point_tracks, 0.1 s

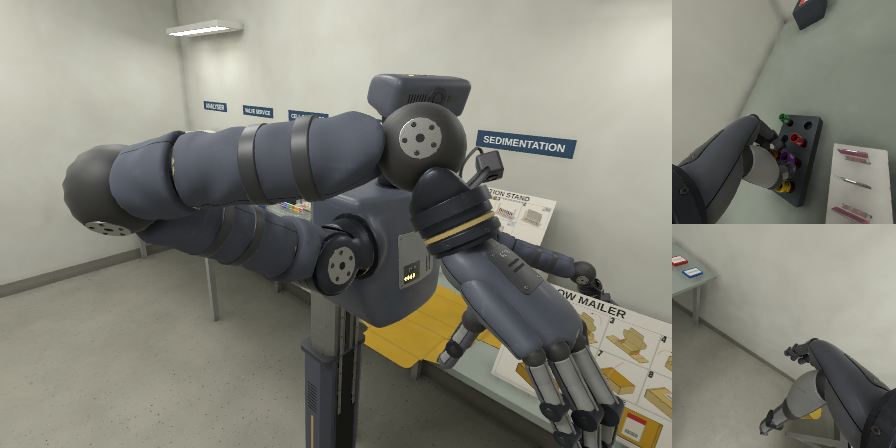R 149 144 318, -2 93 36, 71 27 -66, 96, tips 15 -12 123, 21 106 124, 4 106 125, -13 107 122, -28 104 102. L 851 342 1185, -2 93 36, -100 -4 6, 4, tips 15 -32 124, 16 -57 125, 6 -44 68, -10 -40 59, -21 -40 53. Base. Camera 777, 2 -93 -36
0: (540.1, 265.8, 0.275)
1: (447.9, 356.6, 0.356)
2: (587.1, 434.3, 0.280)
3: (0.015, -0.012, 0.123)
4: (0.021, 0.106, 0.124)
5: (0.004, 0.106, 0.125)
6: (-0.013, 0.107, 0.122)
7: (-0.028, 0.104, 0.102)
10: (612.4, 297.7, 1.142)
11: (597.7, 329.8, 1.186)
12: (605.5, 330.3, 1.184)
13: (0.015, -0.032, 0.124)
14: (0.016, -0.057, 0.125)
15: (0.006, -0.044, 0.068)
16: (-0.010, -0.040, 0.059)
17: (-0.021, -0.040, 0.053)
base: (0.000, 0.000, 0.000)

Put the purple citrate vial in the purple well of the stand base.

0: (539.7, 265.6, 0.275)
1: (447.6, 356.5, 0.356)
2: (586.8, 434.1, 0.280)
10: (614.5, 291.1, 1.133)
11: (600.3, 323.8, 1.177)
12: (606.8, 324.1, 1.176)
13: (0.016, -0.043, 0.121)
14: (0.018, -0.046, 0.121)
15: (0.007, -0.044, 0.065)
16: (-0.010, -0.040, 0.058)
17: (-0.021, -0.040, 0.052)
